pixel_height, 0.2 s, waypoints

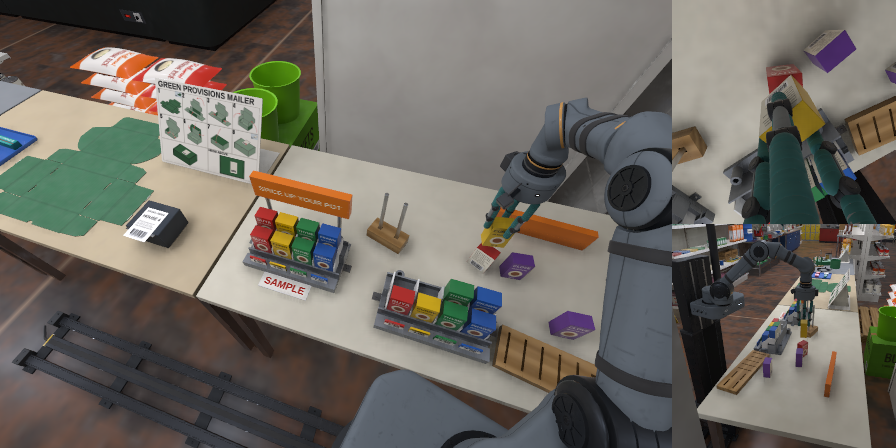R 417 616 449, 5 100 0, 98 -5 -17, 42. Base. Camera 817, 0 81 59, 100 0 0

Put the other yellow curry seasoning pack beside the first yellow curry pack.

R487231213498504498496 B500500500
